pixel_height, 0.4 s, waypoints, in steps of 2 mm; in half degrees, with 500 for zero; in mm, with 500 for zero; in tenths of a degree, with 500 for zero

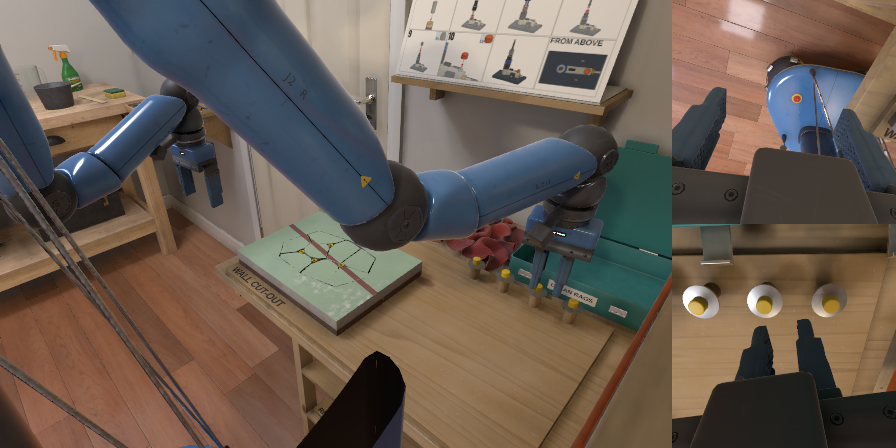R 327 436 535, -1 100 0, 80 1 -60, 24. L -320 406 850, 0 100 0, 78 0 -63, 94. Base. Camera 1318, -2 50 86, 100 4 0

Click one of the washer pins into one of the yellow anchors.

R575289439500500499500 L201194456 B500500500
